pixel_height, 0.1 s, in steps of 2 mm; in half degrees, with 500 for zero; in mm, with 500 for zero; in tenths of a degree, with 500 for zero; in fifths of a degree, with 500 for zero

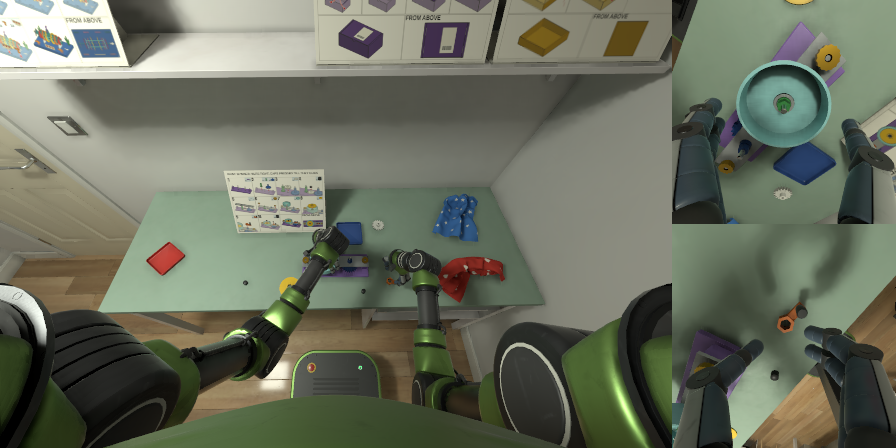R 226 909 348, 0 100 0, 60 0 -80, 45, tips 0 -32 146, 12 30 147, -12 31 147. L -46 885 417, 0 100 0, -57 0 82, 126, tips 0 75 145, 12 -74 146, -12 -74 147. Base. Head 0 57. Camera 1796, 0 84 54, 100 0 0

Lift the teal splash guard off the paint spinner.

R392273443500500500499t500500500i500500500m500500500 L324257442t500500500i500500500m500501500 B500500500
